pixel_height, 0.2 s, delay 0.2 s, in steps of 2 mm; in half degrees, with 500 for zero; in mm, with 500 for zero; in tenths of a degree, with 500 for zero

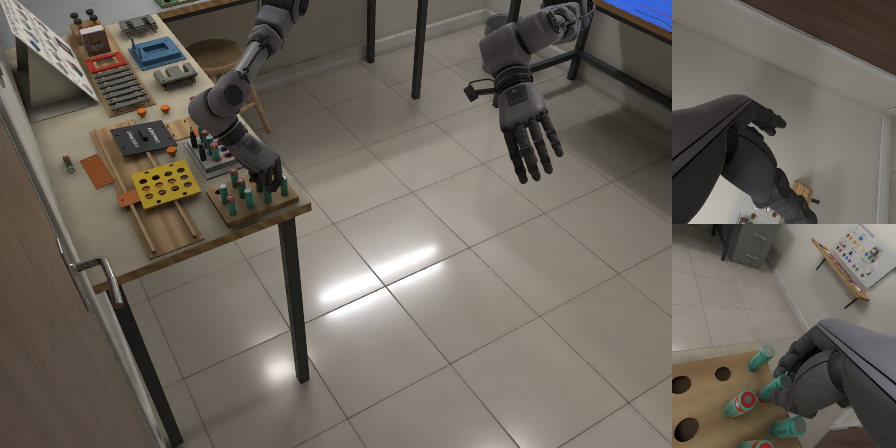R -183 910 1104, 0 100 0, 94 0 -33, 10, tips 15 35 124, 22 61 125, 5 60 125, -11 40 62, -27 37 56. L 318 652 827, 39 78 -49, 33 39 86, 96, tips 15 12 123, 26 -105 124, 5 -106 125, -16 -106 122, -40 -102 103. Base. Camera 1778, -1 69 73, 100 2 0

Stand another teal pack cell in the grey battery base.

R262164461500499500490t502519493i499490496m500491496r500500496l500501497 L530165563 B500500500
